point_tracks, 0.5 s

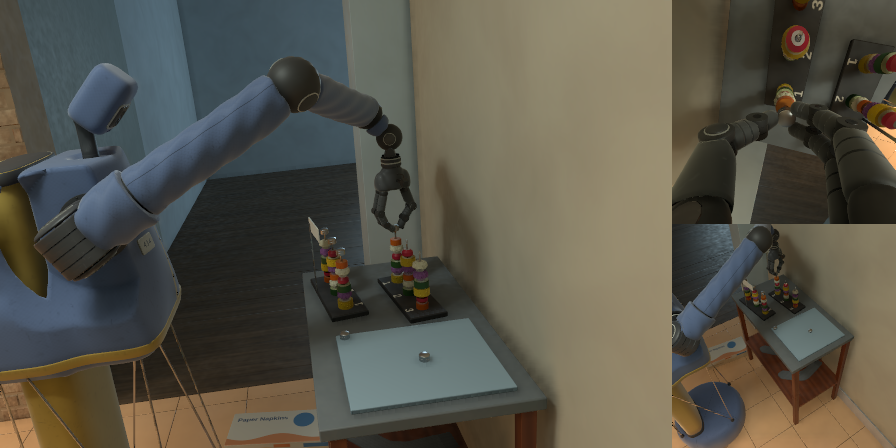R 180 -1 1681, 10 95 30, -94 19 -28, 13, tips 0 -18 175, 15 17 177, -15 17 177. Base. Camera 736, -9 -95 -31
0: (391.6, 184.2, 1.646)
1: (399.2, 221.5, 1.686)
2: (389.4, 223.6, 1.677)
3: (0.000, -0.018, 0.175)
4: (0.015, 0.017, 0.177)
5: (-0.015, 0.017, 0.177)
base: (0.000, 0.000, 0.000)

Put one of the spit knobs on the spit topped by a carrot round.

0: (391.4, 185.8, 1.647)
1: (397.3, 223.5, 1.684)
2: (390.9, 224.4, 1.682)
3: (0.000, -0.008, 0.172)
4: (0.015, 0.009, 0.175)
5: (-0.015, 0.009, 0.174)
